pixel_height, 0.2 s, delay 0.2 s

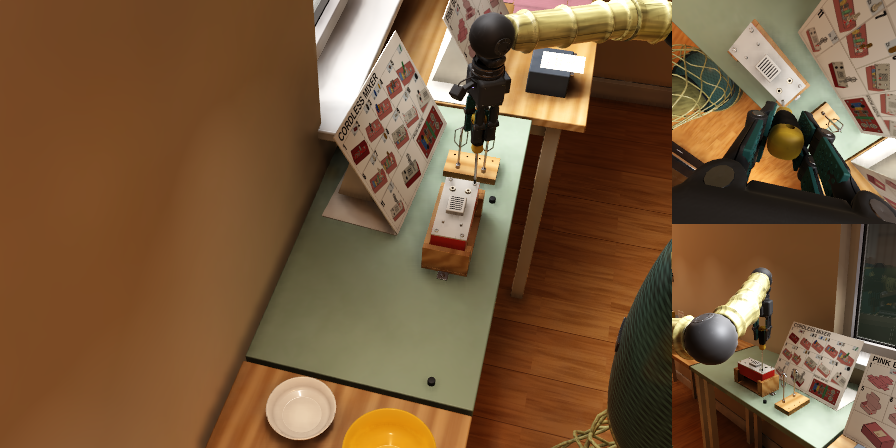R 266 1116 1276, 0 100 -1, -24 1 97, 31. Base. Camera 1393, -3 74 67, 100 4 0

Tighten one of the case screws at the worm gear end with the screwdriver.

R479127273502599499491 B500500500
